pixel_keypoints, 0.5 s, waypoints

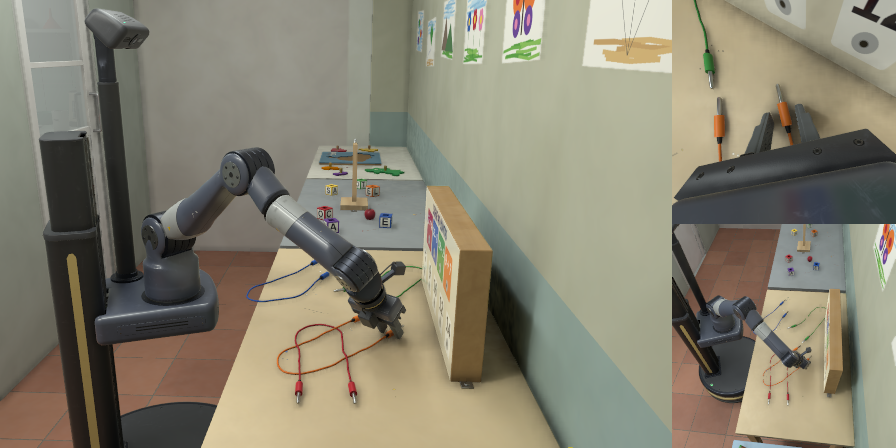R 121 235 1302, 37 65 66, 76 20 -62, 34. Base. Camera 612, 1 -96 -29

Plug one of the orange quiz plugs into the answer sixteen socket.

R535610499549654491557658507 B500501500
